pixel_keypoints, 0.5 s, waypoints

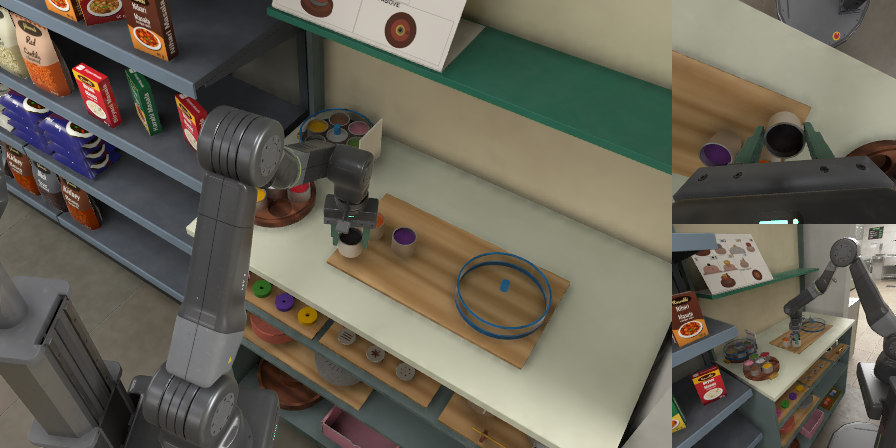R 32 36 1459, 0 66 76, -99 -10 8, 55. Base. Camera 1200, 0 -66 -75

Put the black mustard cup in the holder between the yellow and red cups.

R477413506494469510464473502 B500500500
